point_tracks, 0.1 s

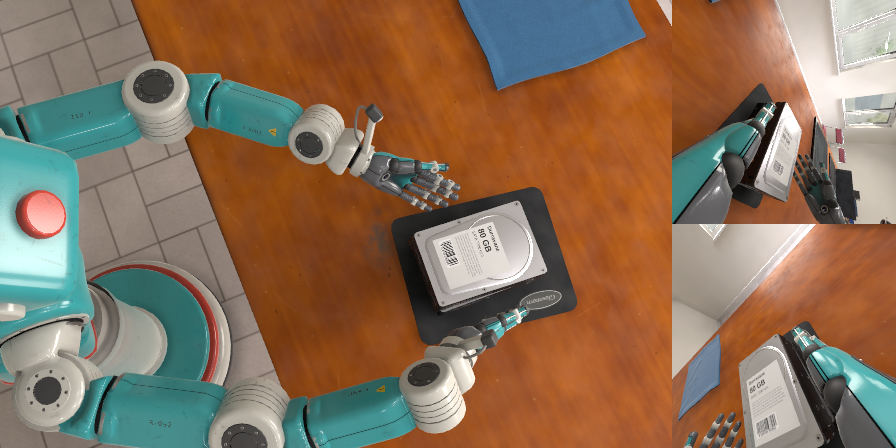R 178 73 869, 5 -91 41, 78 29 56, 20, tips 37 68 49, 17 95 63, 3 101 67, -12 95 65, -27 81 57. L 115 -30 884, 56 66 -50, -70 5 -71, 18, tips 36 -69 49, 17 -94 66, 3 -101 67, -12 -95 65, -26 -81 56. Camera 1729, 0 -25 -97
0: (487.3, 384.7, 0.820)
1: (472.6, 280.1, 0.858)
2: (494.7, 288.2, 0.880)
3: (0.037, 0.068, 0.049)
4: (0.017, 0.095, 0.063)
5: (0.003, 0.101, 0.067)
6: (-0.012, 0.095, 0.065)
7: (-0.027, 0.081, 0.057)
10: (372.0, 139.4, 0.944)
11: (419.8, 199.1, 0.870)
12: (439.0, 198.3, 0.898)
13: (0.036, -0.069, 0.049)
14: (0.017, -0.094, 0.066)
15: (0.003, -0.101, 0.067)
16: (-0.012, -0.095, 0.065)
17: (-0.026, -0.081, 0.056)

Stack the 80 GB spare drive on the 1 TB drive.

0: (477.5, 390.1, 0.798)
1: (463.1, 282.5, 0.836)
2: (485.8, 290.8, 0.858)
3: (0.037, 0.069, 0.050)
4: (0.017, 0.095, 0.064)
10: (360.7, 136.8, 0.921)
11: (408.9, 198.1, 0.847)
12: (428.8, 197.2, 0.875)
14: (0.018, -0.096, 0.062)
16: (-0.012, -0.095, 0.064)
17: (-0.026, -0.081, 0.057)
